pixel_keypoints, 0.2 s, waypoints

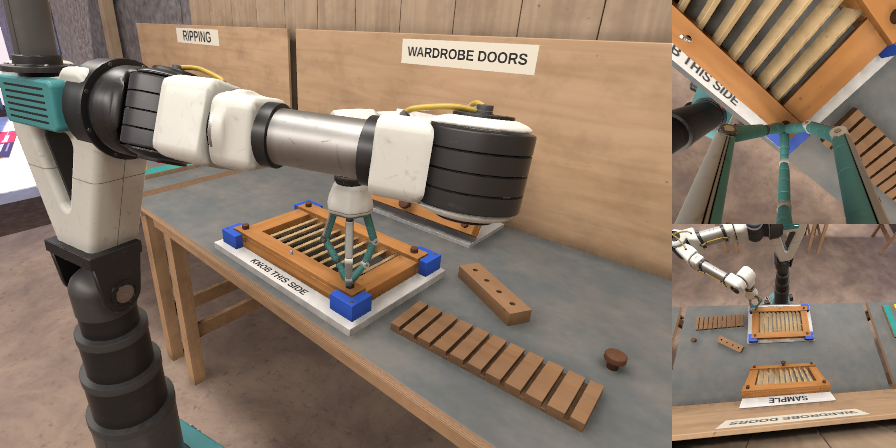R 25 107 887, -1 91 42, 84 23 -49, 1, tips 0 -4 196, 3 5 196, -9 6 198. Base. Camera 549, 0 -91 -42

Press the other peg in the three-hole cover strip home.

R521490489513571490525577487t500499500i501501500m499501500 B500500500
